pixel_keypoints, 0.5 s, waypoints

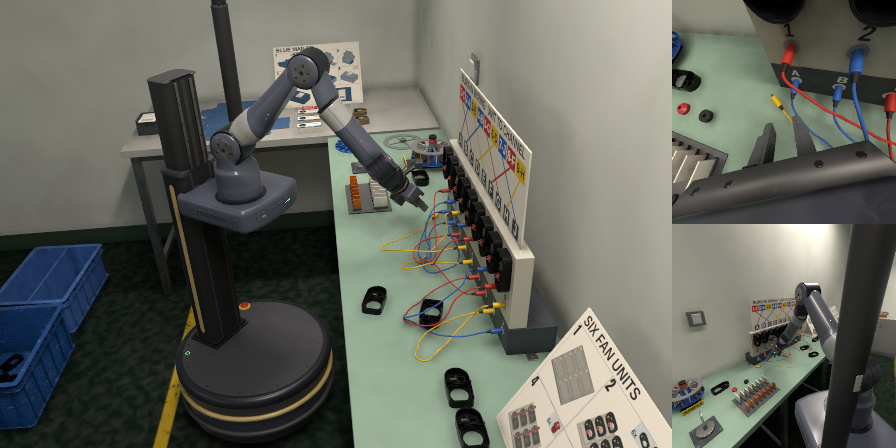R 258 -58 1851, 59 45 67, 55 39 -74, 26. Base. Camera 956, -6 -87 -49

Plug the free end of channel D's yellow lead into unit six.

R567454531586474527595483527 B500500500
